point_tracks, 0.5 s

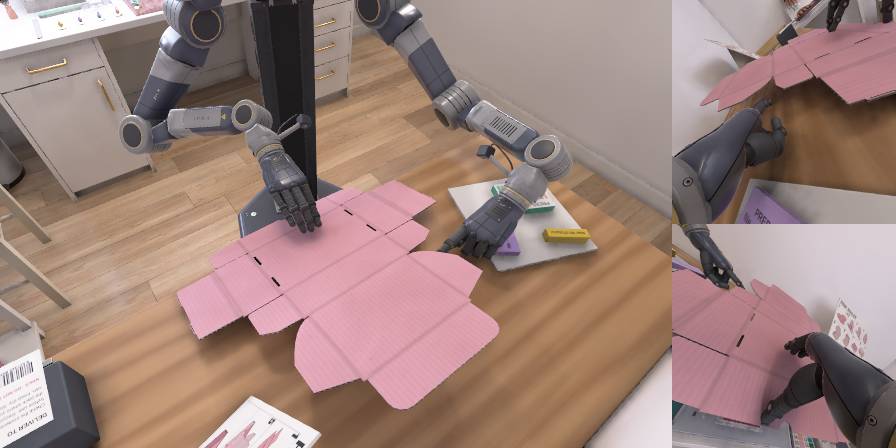R -64 -19 819, 28 87 40, 39 28 -88, 96, tips 15 -13 123, 21 106 124, 4 106 126, -13 107 122, -28 104 102. L 255 60 784, -20 73 65, 73 -33 60, 0, tips 30 -83 87, 26 -143 97, 6 -40 64, -10 -38 58, -21 -38 55. Base. Camera 639, 2 -63 -77
0: (285.9, 160.9, 0.770)
1: (296.2, 207.2, 0.869)
2: (314.0, 221.6, 0.768)
3: (0.015, -0.013, 0.123)
4: (0.021, 0.106, 0.124)
5: (0.004, 0.106, 0.126)
6: (-0.013, 0.107, 0.122)
7: (-0.028, 0.104, 0.102)
10: (488.2, 207.8, 0.706)
11: (463.6, 250.8, 0.790)
12: (458.3, 254.5, 0.778)
13: (0.030, -0.083, 0.087)
14: (0.026, -0.143, 0.097)
15: (0.006, -0.040, 0.064)
16: (-0.010, -0.038, 0.058)
17: (-0.021, -0.038, 0.055)
base: (0.000, 0.000, 0.000)

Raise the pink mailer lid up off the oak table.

0: (286.3, 161.1, 0.770)
1: (296.6, 207.5, 0.869)
2: (314.3, 221.9, 0.768)
3: (0.015, -0.011, 0.124)
10: (462.1, 229.1, 0.700)
11: (434.8, 274.2, 0.772)
12: (429.6, 277.2, 0.759)
13: (0.030, -0.083, 0.088)
17: (-0.020, -0.038, 0.054)
